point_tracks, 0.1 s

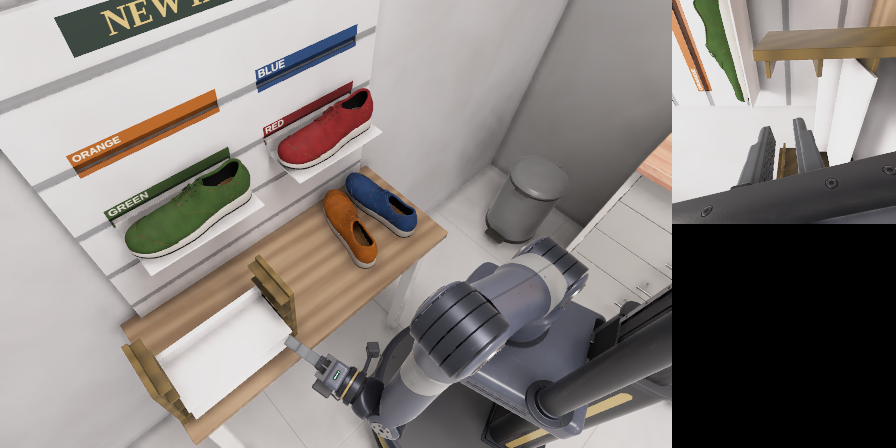R -84 235 832, -83 -51 23, 5 35 93, 22. Base. Camera 1006, 4 -58 -81
0: (342.9, 379.1, 0.804)
1: (290.5, 341.7, 0.813)
2: (293.5, 343.6, 0.852)
base: (0.000, 0.000, 0.000)

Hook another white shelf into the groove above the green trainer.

0: (327.6, 407.1, 0.802)
1: (280.2, 362.9, 0.821)
2: (283.0, 366.4, 0.858)
